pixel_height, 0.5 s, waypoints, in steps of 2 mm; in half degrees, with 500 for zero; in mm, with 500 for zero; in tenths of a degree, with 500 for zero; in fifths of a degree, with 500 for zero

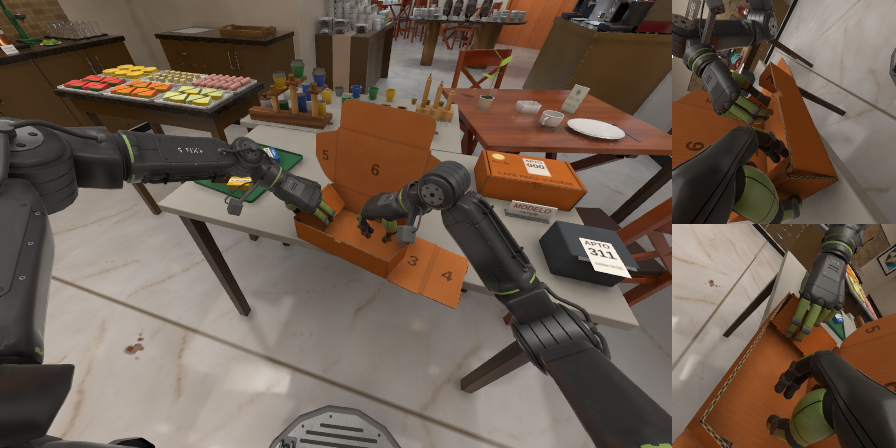R 99 437 398, 10 99 13, -84 1 54, 26, tips 15 26 125, 23 67 125, 7 67 125, -10 40 66, -21 39 59. L -61 441 462, 19 93 32, -93 6 37, 50, tips 15 -22 124, 24 -86 126, 7 -87 125, -10 -41 63, -22 -39 57. Base. Head 6 45. Camera 1283, 0 71 71, 100 0 0

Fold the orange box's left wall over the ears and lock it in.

R373244405499488503501t500499500i500501500m500500500r500500500l500500499 L312217421500500500478t501489498i499509499m500506499r500500500l500500500 B500500500 E500500
